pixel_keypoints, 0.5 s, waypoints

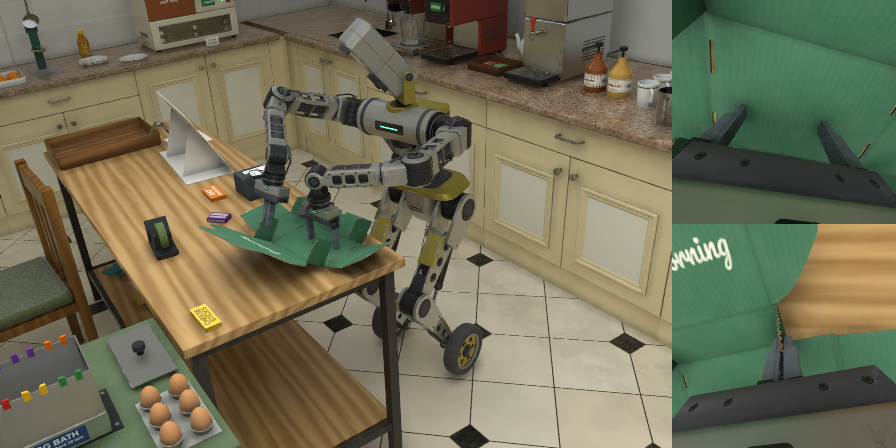R -210 -5 1997, -17 96 23, -70 -28 65, 2. L -38 49 1992, 8 88 47, -70 -28 65, 99. Base. Camera 1781, -8 -88 -46

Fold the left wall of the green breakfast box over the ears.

R443436509442494509435490512 L483476503473519504501537502 B500500500
